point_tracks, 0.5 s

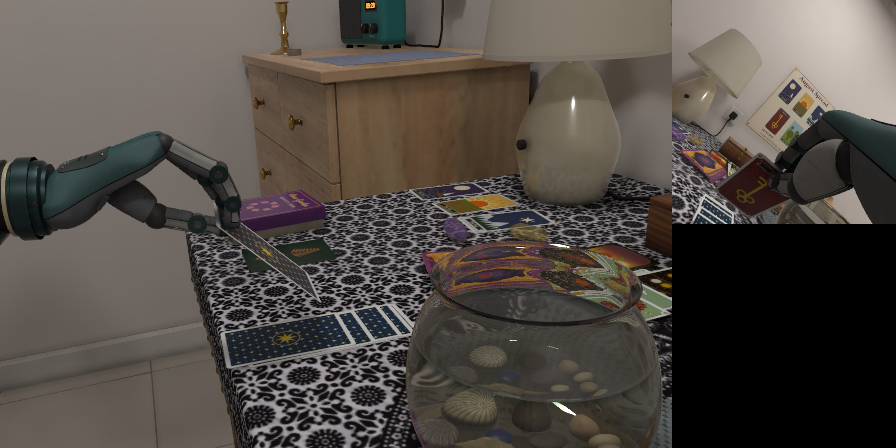R -103 -3 540, 77 51 37, 59 -79 -13, 0, tips 16 43 123, 21 54 125, 4 55 125. Base. Camera 290, -6 -95 -32
0: (94.8, 143.5, 0.495)
1: (212.9, 228.6, 0.541)
2: (225.7, 210.7, 0.539)
3: (0.016, 0.043, 0.123)
4: (0.021, 0.054, 0.125)
5: (0.004, 0.055, 0.125)
base: (0.000, 0.000, 0.000)

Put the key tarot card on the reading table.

0: (193.0, 40.8, 0.550)
1: (222.4, 163.8, 0.605)
2: (241.8, 157.9, 0.608)
3: (0.016, 0.050, 0.121)
4: (0.020, 0.049, 0.123)
5: (0.004, 0.053, 0.124)
